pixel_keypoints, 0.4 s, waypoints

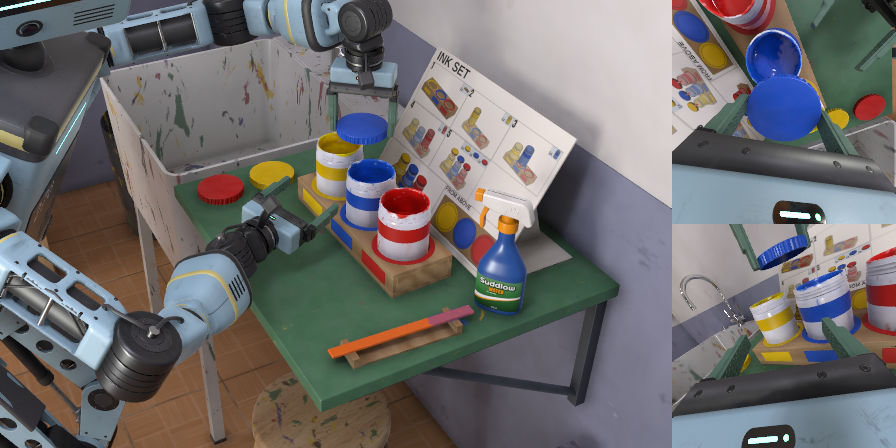R -51 -49 1611, 59 -51 62, 80 47 -38, 100. L 48 -178 1615, -1 81 58, -98 -13 17, 94. Base. Camera 1854, 0 -81 -58

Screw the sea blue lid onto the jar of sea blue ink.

R436492517477437512511487490 L535299488505392478561384500 B500500500
